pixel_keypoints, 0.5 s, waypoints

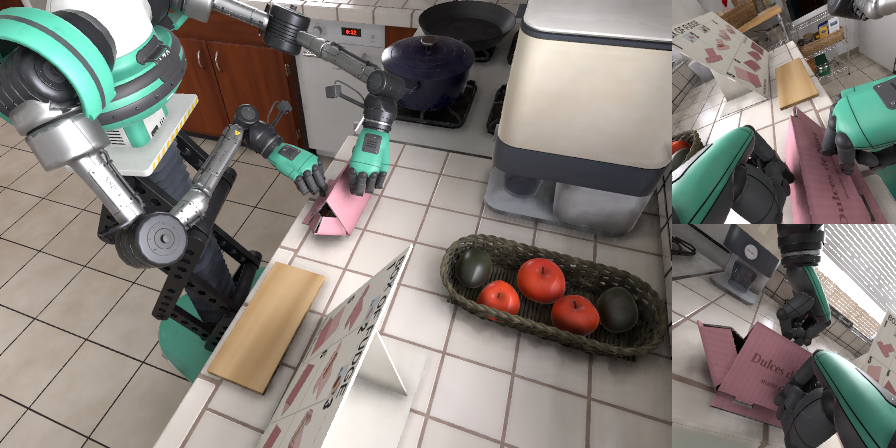R -35 -71 1023, 38 73 57, 74 12 -66, 0, tips 21 44 81, 17 49 125, 6 43 75, -10 40 66, -22 39 59. L 40 -73 977, -13 65 75, 19 -72 66, 0, tips 21 -44 80, 17 -46 124, 6 -44 75, -10 -40 66, -23 -39 60. Base. Camera 723, -8 -68 -72

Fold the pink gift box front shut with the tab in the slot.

R462385496481450496488451496t500501501i499507502m500500500r500500500l500500500 L528384502518444502517453502t500500500i500498501m500501500r500500500l500500500 B500500500
